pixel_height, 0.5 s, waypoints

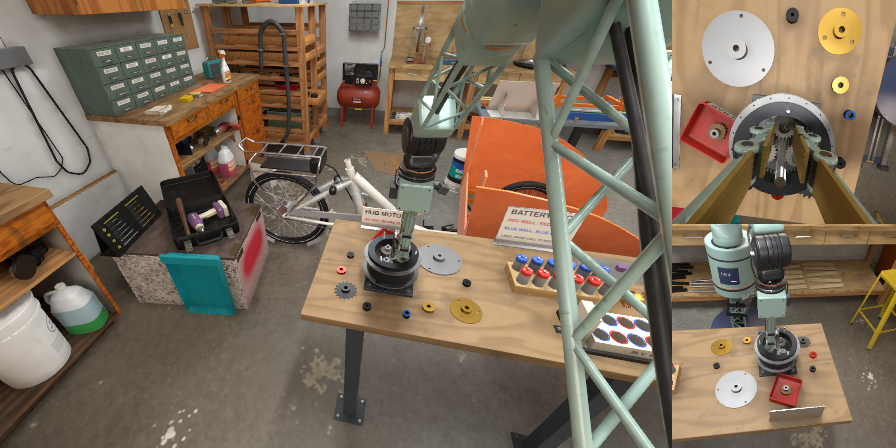R 201 596 677, 0 100 0, -21 0 -98, 29. Base. Camera 732, 0 60 80, 100 0 0

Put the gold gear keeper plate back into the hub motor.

R410221229500500500515 B500500500
